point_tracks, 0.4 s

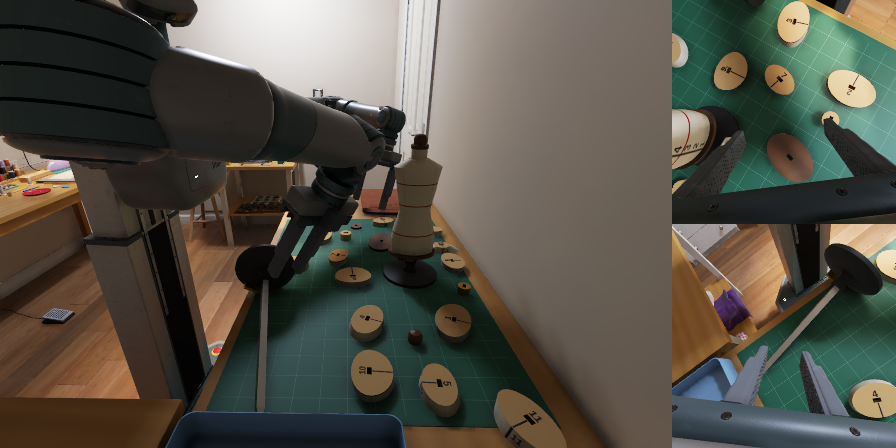R -90 80 611, -47 77 42, 66 -1 75, 46. L 106 -75 1065, -24 95 19, -61 -30 73, 112. Base. Camera 528, -2 -92 -40
0: (314.9, 215.4, 0.560)
1: (271.9, 268.3, 0.586)
2: (299.5, 264.3, 0.636)
10: (378.0, 163.3, 1.042)
11: (354.6, 195.0, 1.113)
12: (382.6, 205.3, 1.016)
base: (0.000, 0.000, 0.000)

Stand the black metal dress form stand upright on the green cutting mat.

0: (313.6, 240.7, 0.605)
1: (267.7, 272.2, 0.654)
2: (296.2, 274.6, 0.693)
10: (382.8, 176.4, 1.104)
11: (357.2, 207.8, 1.136)
12: (392.9, 214.9, 1.071)
